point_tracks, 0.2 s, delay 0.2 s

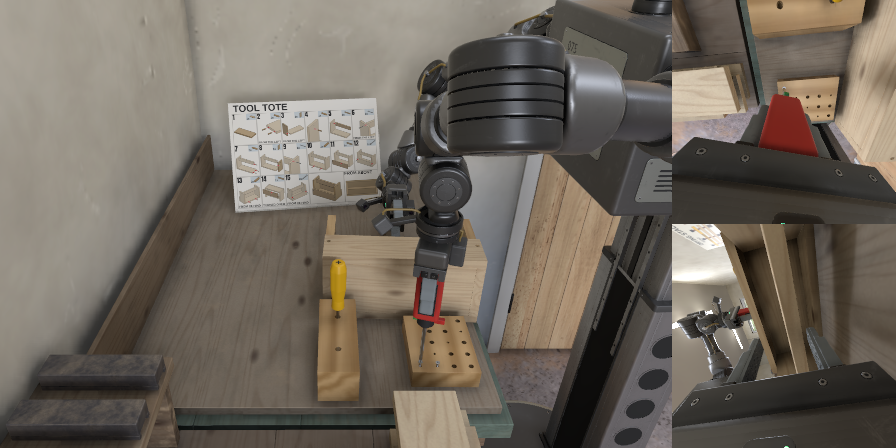R 141 17 1214, -5 58 -81, 0 81 58, 62. L 150 117 852, -1 86 51, 30 -48 82, 42. Base. Camera 741, 1 -86 -51
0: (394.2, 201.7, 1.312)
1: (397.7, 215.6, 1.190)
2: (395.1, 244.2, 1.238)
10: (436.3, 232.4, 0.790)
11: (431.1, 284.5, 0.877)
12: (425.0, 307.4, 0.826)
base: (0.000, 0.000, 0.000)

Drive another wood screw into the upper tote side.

0: (394.1, 201.7, 1.311)
1: (397.6, 215.6, 1.190)
2: (395.0, 244.2, 1.237)
10: (438.7, 213.9, 0.774)
11: (432.8, 270.4, 0.857)
12: (427.7, 289.3, 0.814)
